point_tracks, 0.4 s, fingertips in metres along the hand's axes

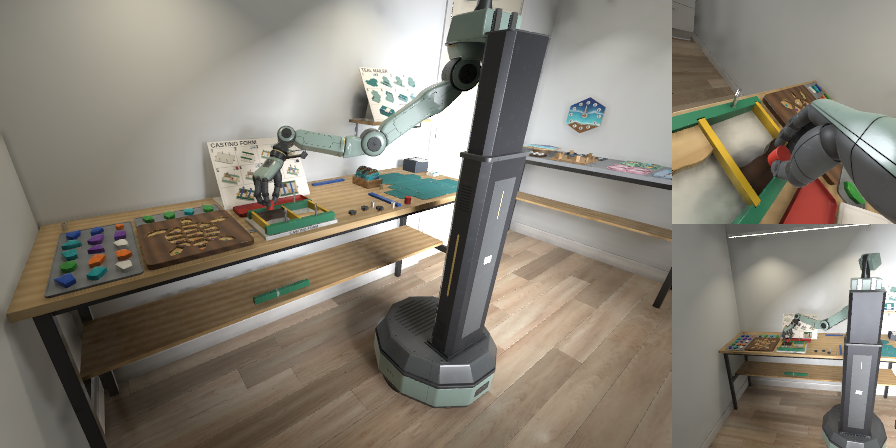R -254 -89 1226, -4 93 36, -54 28 -79, 21, tips 20 35 148, 31 75 150, 7 76 149, -14 51 67. Base. Camera 488, 1 -92 -39
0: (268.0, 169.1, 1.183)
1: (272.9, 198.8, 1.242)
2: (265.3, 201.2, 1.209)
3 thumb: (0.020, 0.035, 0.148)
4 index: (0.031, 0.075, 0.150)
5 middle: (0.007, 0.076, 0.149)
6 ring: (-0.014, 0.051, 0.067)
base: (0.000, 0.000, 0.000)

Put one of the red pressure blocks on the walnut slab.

0: (268.6, 170.3, 1.183)
1: (271.6, 200.3, 1.237)
2: (266.7, 201.9, 1.216)
3 thumb: (0.021, 0.050, 0.144)
4 index: (0.030, 0.065, 0.147)
5 middle: (0.008, 0.070, 0.146)
